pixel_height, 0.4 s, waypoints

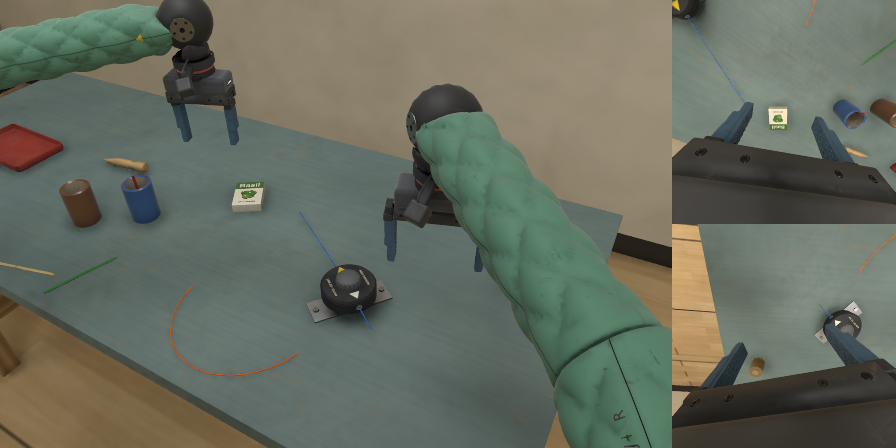R 110 526 587, 0 100 0, -97 0 24, 110. L -259 495 910, 0 100 0, -98 0 22, 83. Camera 742, -3 62 79, 100 5 0

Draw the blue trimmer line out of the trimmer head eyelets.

R434255215 L275173134500455499448
